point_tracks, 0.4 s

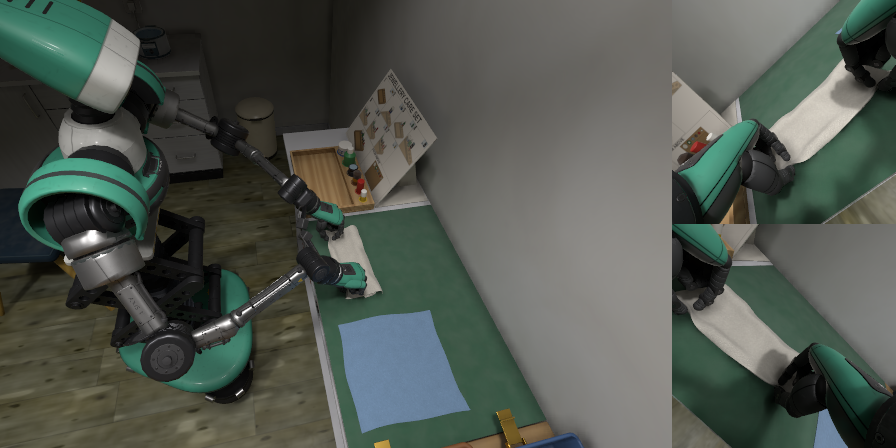R 31 175 969, -4 65 76, 92 -28 29, 0, tips 16 38 123, 16 57 124, 6 44 73, -10 40 65, -21 39 59. L -17 40 1081, -4 65 76, -99 6 -11, 1, tips 16 -35 123, 17 -57 124, 6 -43 74, -10 -40 66, -21 -39 59. Base. Camera 863, 5 -65 -76
0: (349.3, 262.2, 0.878)
1: (342.9, 288.2, 0.967)
2: (349.5, 285.7, 0.972)
3: (0.016, 0.038, 0.123)
4: (0.016, 0.057, 0.124)
5: (0.006, 0.044, 0.073)
6: (-0.010, 0.040, 0.065)
7: (-0.021, 0.039, 0.059)
10: (330.8, 209.3, 0.990)
11: (326.2, 236.4, 1.080)
12: (332.9, 235.9, 1.082)
13: (0.016, -0.035, 0.123)
14: (0.017, -0.057, 0.124)
15: (0.006, -0.043, 0.074)
16: (-0.010, -0.040, 0.066)
17: (-0.021, -0.039, 0.059)
base: (0.000, 0.000, 0.000)

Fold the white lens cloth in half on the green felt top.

0: (350.7, 261.9, 0.881)
1: (343.2, 288.2, 0.968)
2: (351.9, 285.0, 0.976)
3: (0.014, 0.032, 0.124)
4: (0.015, 0.063, 0.126)
5: (0.006, 0.044, 0.075)
6: (-0.010, 0.040, 0.066)
7: (-0.021, 0.039, 0.058)
10: (332.3, 209.7, 0.992)
11: (327.6, 236.6, 1.082)
12: (334.1, 236.2, 1.084)
13: (0.017, -0.050, 0.119)
14: (0.018, -0.044, 0.119)
15: (0.006, -0.044, 0.069)
16: (-0.010, -0.040, 0.061)
17: (-0.020, -0.039, 0.055)
